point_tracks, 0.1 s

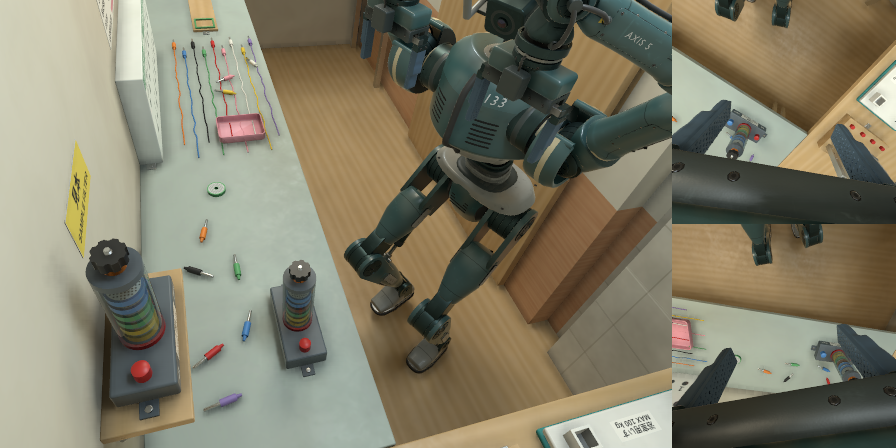R 95 -292 861, -9 67 74, 62 62 -48, 110. L 255 -140 712, -9 67 74, 62 62 -48, 110. Base. Camera 856, 9 -66 -74
0: (399.2, -1.8, 0.772)
1: (363.7, 49.2, 0.892)
2: (411.3, 81.3, 0.830)
10: (534.4, 58.6, 0.623)
11: (537.6, 154.7, 0.681)
12: (469.8, 110.0, 0.743)
base: (0.000, 0.000, 0.000)

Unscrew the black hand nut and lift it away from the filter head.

0: (397.5, 0.1, 0.770)
1: (362.3, 50.8, 0.890)
2: (409.9, 83.2, 0.828)
10: (532.6, 61.6, 0.621)
11: (536.1, 157.5, 0.679)
12: (468.3, 112.4, 0.741)
base: (0.037, 0.019, -0.035)
